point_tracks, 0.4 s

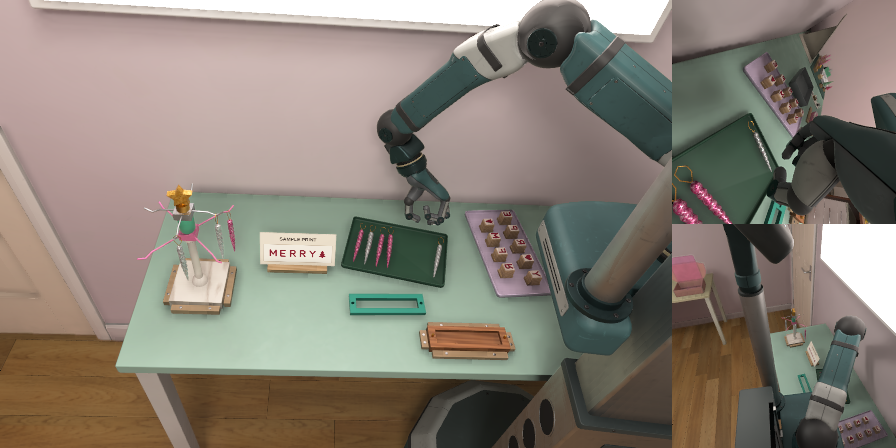R 197 3 1086, -18 90 39, 98 19 2, 6, tips 18 32 107, 18 62 108, 6 43 74. Base. Camera 872, 6 -69 -72
0: (435.7, 174.6, 1.039)
1: (416.0, 223.3, 1.086)
2: (427.3, 225.5, 1.087)
3: (0.018, 0.032, 0.107)
4: (0.018, 0.062, 0.108)
5: (0.006, 0.043, 0.074)
base: (0.000, 0.000, 0.000)

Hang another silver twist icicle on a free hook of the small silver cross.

0: (445.2, 186.5, 1.074)
1: (434.9, 236.1, 1.116)
2: (446.6, 237.4, 1.108)
4: (0.018, 0.061, 0.108)
5: (0.007, 0.044, 0.074)
